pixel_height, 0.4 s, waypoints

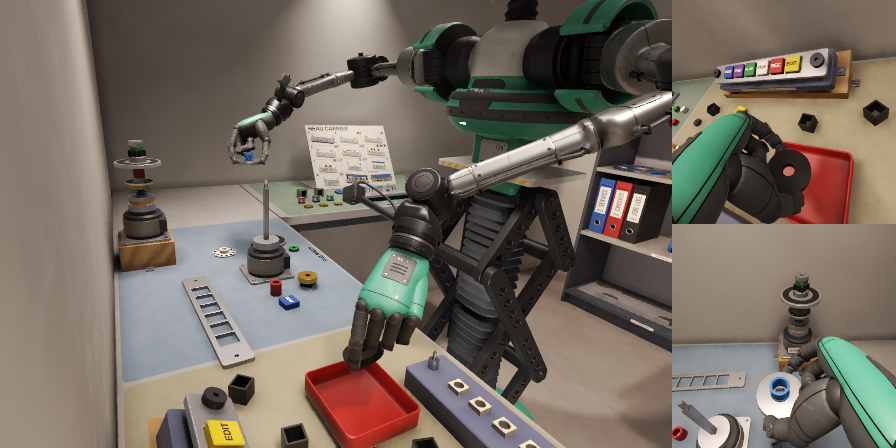R -204 163 978, 10 81 -58, -99 0 -17, 34, tips 14 14 124, 14 81 125, 6 45 63, -10 43 56, -22 42 51. L 51 314 447, -16 99 6, 37 0 93, 31, tips 13 -15 124, 15 -77 126, 6 -45 62, -10 -43 56, -22 -42 51. Base. Camera 408, 2 31 95, 100 -5 0

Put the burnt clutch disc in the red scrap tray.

R248158246500500500485t502524495i503476496m500500500r500499500l500500500 L359384035500499500485t501483497i502519497m500500500r500500500l500500500 B500500500
